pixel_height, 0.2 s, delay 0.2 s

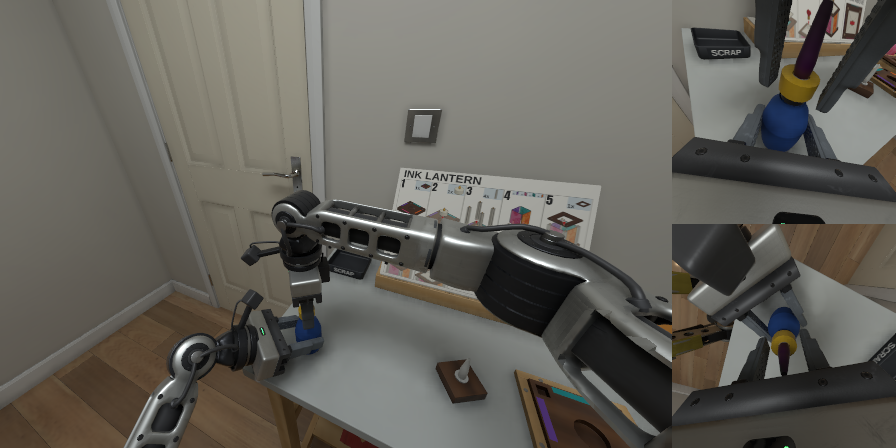R -57 351 311, 0 100 0, -23 0 97, 43. L -54 412 313, 79 38 49, 53 0 -85, 53. Base. Camera 456, 0 46 89, 100 0 0

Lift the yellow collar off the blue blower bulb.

R306310105500500500457 L309330044500500500490 B500500500
